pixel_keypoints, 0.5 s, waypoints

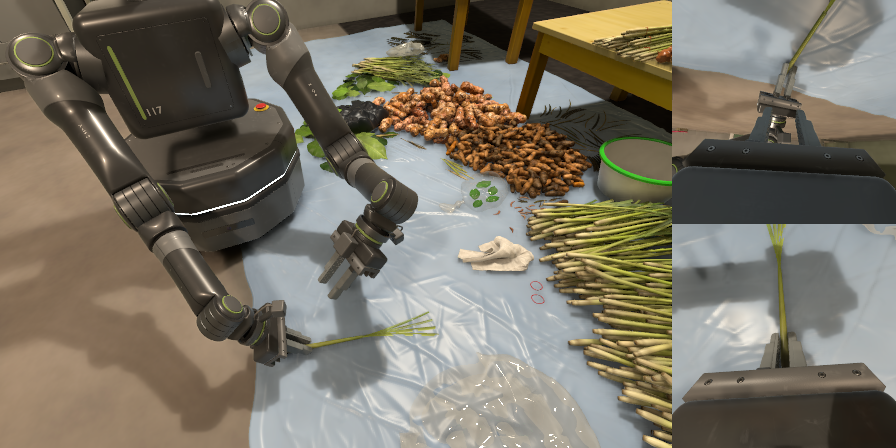R -68 265 740, 69 45 57, 16 67 -73, 12. L -12 121 667, -56 78 29, 47 58 -67, 34. Camera 708, -9 -72 -68

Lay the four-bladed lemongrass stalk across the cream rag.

R418653472464665476465681482 L528520500
